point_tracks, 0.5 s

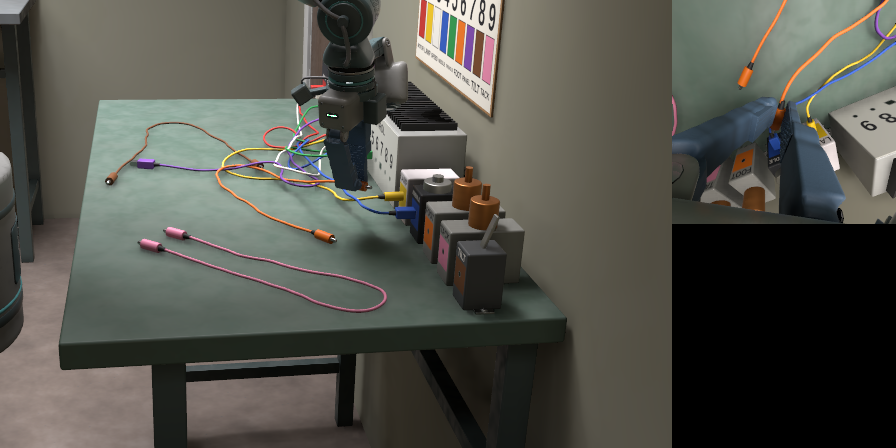R 27 -62 1384, 4 87 49, 45 -45 77, 10. Base. Camera 520, 4 -93 -36
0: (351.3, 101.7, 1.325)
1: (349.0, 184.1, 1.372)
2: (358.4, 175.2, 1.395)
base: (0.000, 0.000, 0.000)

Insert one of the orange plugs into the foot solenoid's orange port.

0: (387.9, 121.7, 1.251)
1: (383.3, 209.0, 1.294)
2: (380.7, 202.7, 1.312)
